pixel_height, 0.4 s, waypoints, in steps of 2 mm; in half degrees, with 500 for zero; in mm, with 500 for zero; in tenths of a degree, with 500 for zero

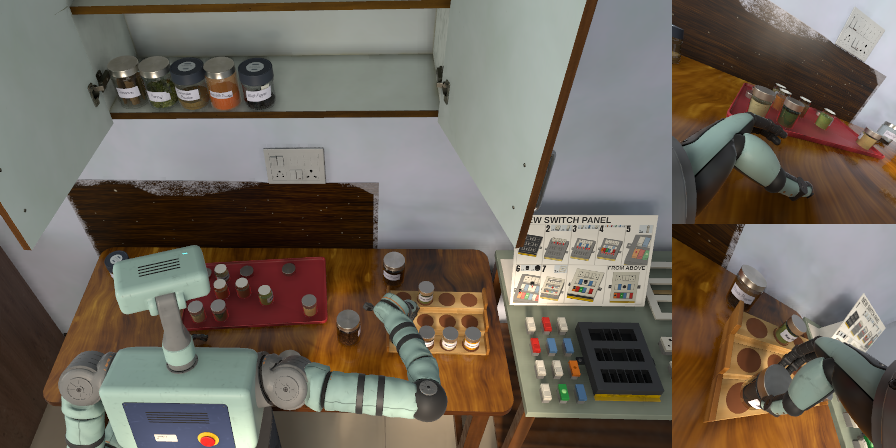R 147 1425 945, -1 100 0, 65 1 76, 40, tips 13 11 104, 18 63 105, 3 64 106. L -458 1518 924, 92 34 21, 22 0 -97, 66, tips 13 0 105, 18 -79 106, 3 -78 105. Base. Camera 2267, -3 73 69, 100 4 0

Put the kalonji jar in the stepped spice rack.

R403329399500523500485t500507499i499496500m500498499 L204348374500500500501i500500500m500500500 B500500500
